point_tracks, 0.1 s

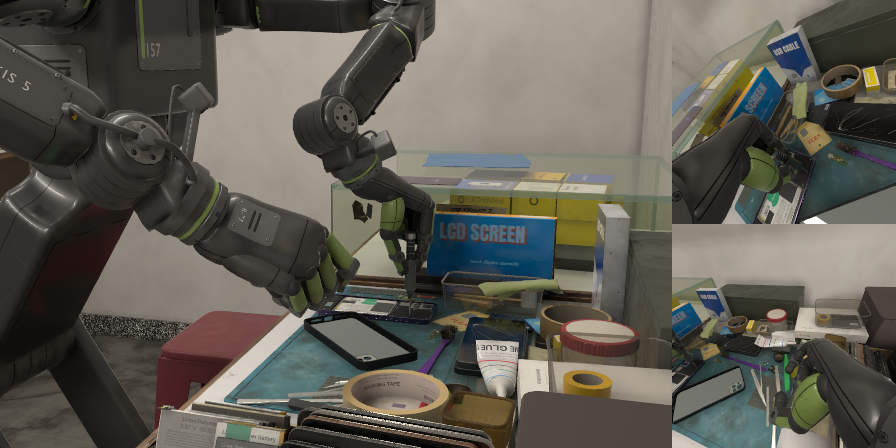R -29 63 729, 20 62 76, 95 5 -30, 16, tips 17 25 107, 17 69 108, 6 44 74, -10 40 66, -21 39 59. L 100 53 1012, 8 98 16, -86 15 -48, 2, tips 17 -34 124, 16 -56 126, 6 -45 62, -10 -44 55, -20 -38 54. Base. Camera 349, -1 -98 -21
0: (272.4, 210.2, 0.637)
1: (288.0, 286.6, 0.734)
2: (322.9, 289.5, 0.723)
3: (0.017, 0.025, 0.107)
4: (0.017, 0.069, 0.108)
5: (0.006, 0.044, 0.074)
6: (-0.010, 0.040, 0.066)
7: (-0.021, 0.039, 0.059)
10: (403.5, 173.9, 0.992)
11: (402.6, 263.8, 1.006)
12: (415.6, 261.1, 1.017)
13: (0.017, -0.034, 0.124)
14: (0.016, -0.056, 0.126)
15: (0.006, -0.045, 0.062)
16: (-0.010, -0.044, 0.055)
17: (-0.020, -0.038, 0.054)
base: (0.000, 0.000, 0.000)

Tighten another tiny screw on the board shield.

0: (272.6, 210.3, 0.637)
1: (288.1, 286.6, 0.734)
2: (323.3, 289.5, 0.723)
5: (0.006, 0.044, 0.073)
7: (-0.021, 0.040, 0.059)
10: (404.4, 174.6, 0.993)
11: (403.0, 264.2, 1.008)
12: (416.0, 262.1, 1.015)
13: (0.018, -0.052, 0.118)
14: (0.020, -0.036, 0.118)
17: (-0.020, -0.038, 0.055)
